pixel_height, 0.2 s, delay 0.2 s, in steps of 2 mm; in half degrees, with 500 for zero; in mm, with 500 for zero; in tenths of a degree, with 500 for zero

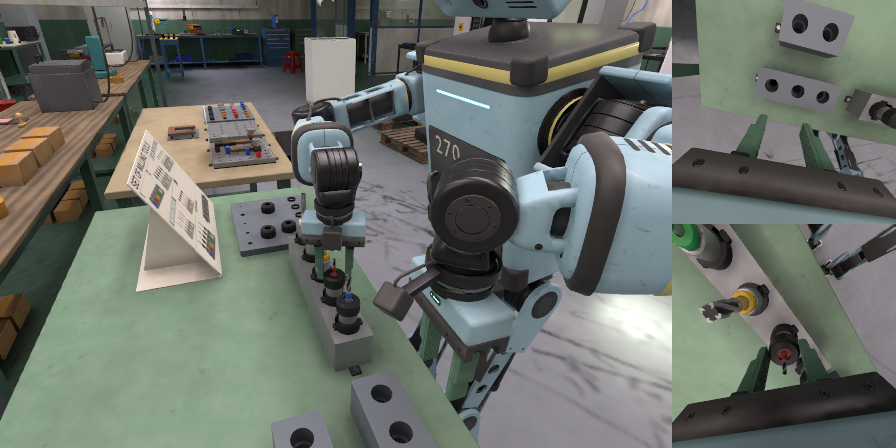R -1 439 608, 0 100 0, 100 0 -10, 41. L 122 355 310, 0 100 0, -31 0 95, 46. Base. Camera 1413, 0 48 88, 100 -1 0

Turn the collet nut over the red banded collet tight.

R333273486500606499490 L441368529500500500500 B500500500
